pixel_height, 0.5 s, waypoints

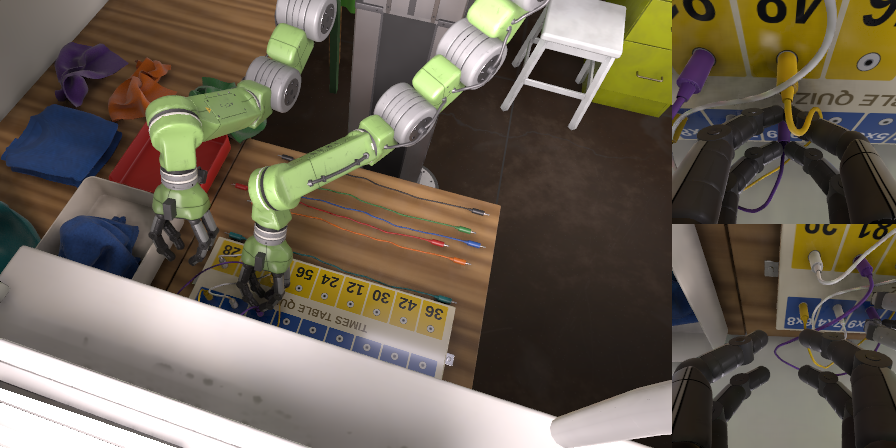R -268 777 365, -9 88 -46, 98 0 -20, 26, tips 18 -21 147, 18 21 146, -18 21 147, -18 -21 146. L -130 870 304, -16 85 -50, 95 0 -30, 0, tips 18 5 146, 18 -7 147, -18 -8 147, -18 8 147. Base. Camera 942, 2 88 48, 100 -2 0

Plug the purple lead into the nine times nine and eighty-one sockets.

R188247161502500500502t500499500i500500500m500501500r500500500 L261295080500500500527t500517500i500486500m500486500r500514500 B500500500
